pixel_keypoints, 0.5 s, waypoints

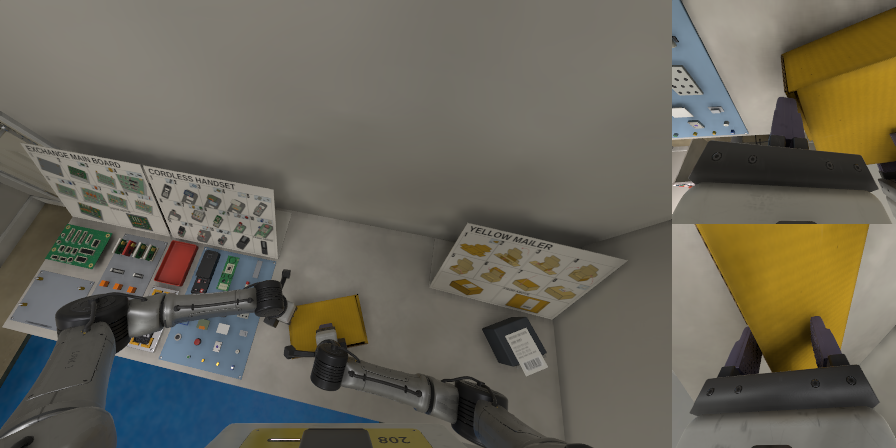R -24 339 734, -5 11 99, -17 -98 10, 61. L -164 284 780, 4 54 84, 93 28 -23, 0. Base. Head 0 69. Camera 920, 0 -36 -93

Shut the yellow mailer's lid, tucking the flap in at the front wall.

R495717514496713511491664513 L437619506451637504443632506 B500500500 E501500
